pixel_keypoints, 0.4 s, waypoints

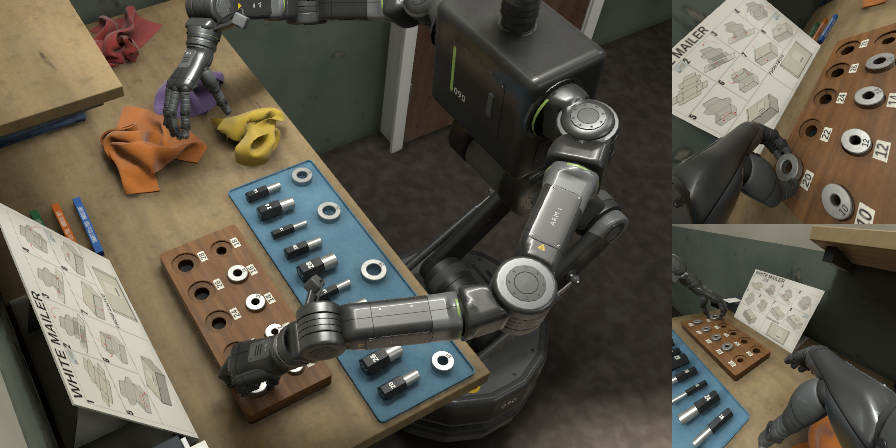R -256 -202 1551, 23 87 43, -63 47 -62, 96, tips 15 -12 123, 21 106 124, 4 106 125, -13 107 122, -28 104 102. L -134 261 1320, -5 65 76, 100 10 -2, 34, tips 15 -22 124, 24 -70 125, 6 -71 125, -10 -42 56, -22 -42 51. Base. Camera 1227, 3 -65 -76

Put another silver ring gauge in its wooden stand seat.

R350257500 L417675502431735502407731502t504468489i498516496m500515495r500500500l501501500 B500500500
